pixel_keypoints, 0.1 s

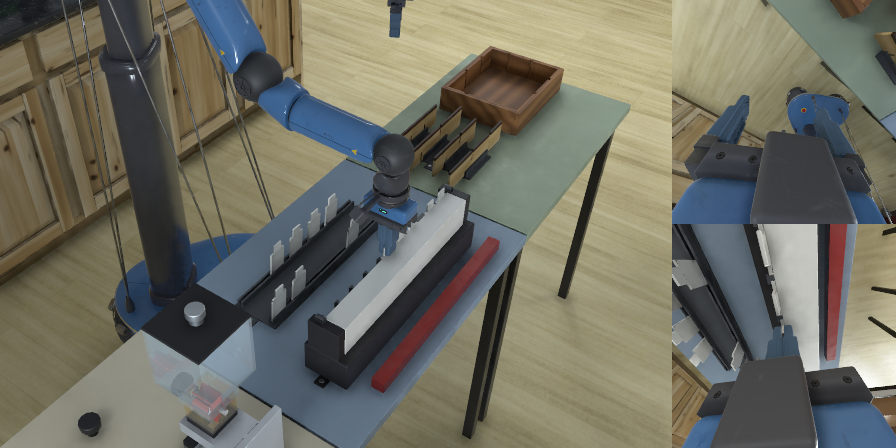R 103 44 1551, -1 76 65, 81 38 -44, 3. L 167 -558 2180, 0 76 65, -11 65 -75, 94. Base. Camera 1202, 0 -76 -65

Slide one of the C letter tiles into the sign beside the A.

R553462500546529499554534501 L561144500 B500500500
